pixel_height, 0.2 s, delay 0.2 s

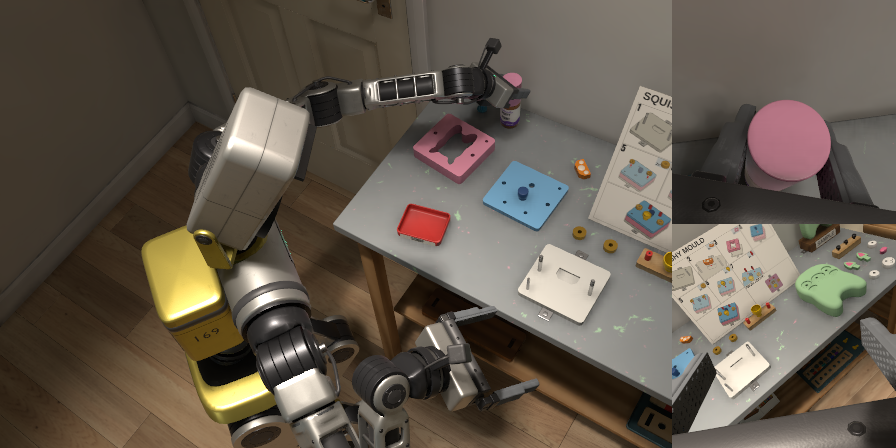R 88 1029 452, 84 41 37, 37 7 -93, 110. L 207 1299 1196, 64 63 44, 57 0 -82, 43. Base. Camera 1409, -13 82 55, 99 15 0

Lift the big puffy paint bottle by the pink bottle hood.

R516336365501492499500 L515079134500500500489 B500500500
